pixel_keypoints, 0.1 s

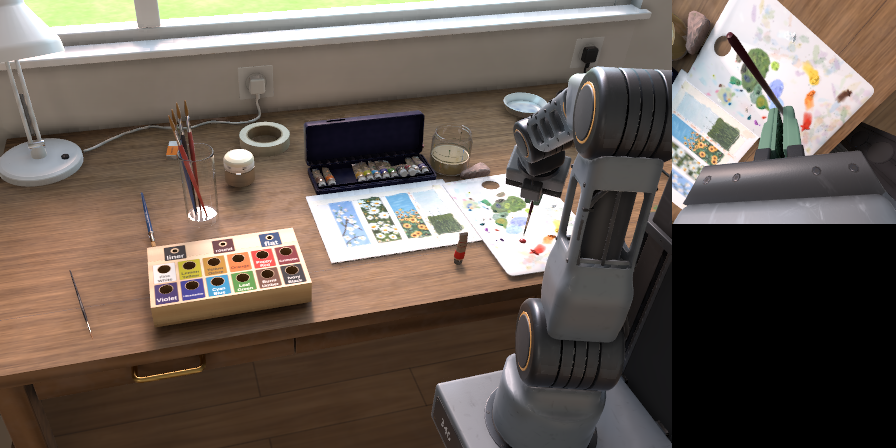R 358 -57 1220, 19 43 88, 90 28 -33, 4. Base. Camera 794, 3 -79 -61

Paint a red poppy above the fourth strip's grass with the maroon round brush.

R698413492691454495701458496 B500500500
